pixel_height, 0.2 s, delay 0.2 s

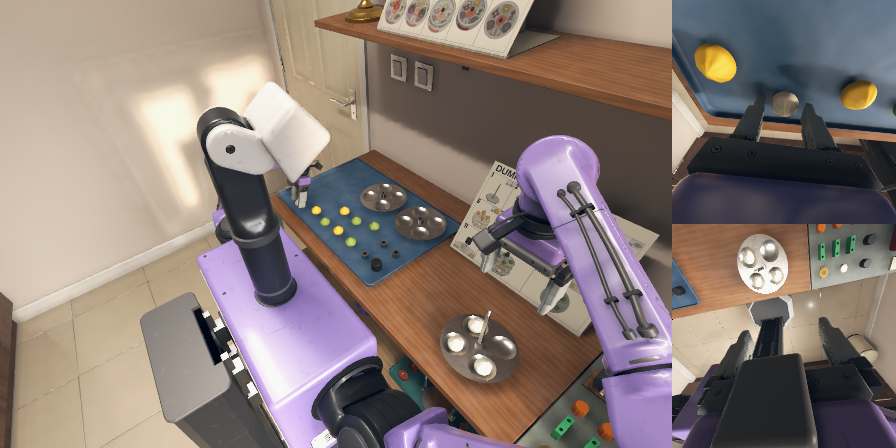R 239 465 359, 0 100 0, 55 0 -84, 94. L -233 835 1111, -21 97 -12, 49 0 -87, 51. Base. Camera 863, -7 66 75, 99 10 0

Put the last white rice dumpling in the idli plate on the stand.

R515282398 L297200028500500500494 B500500500
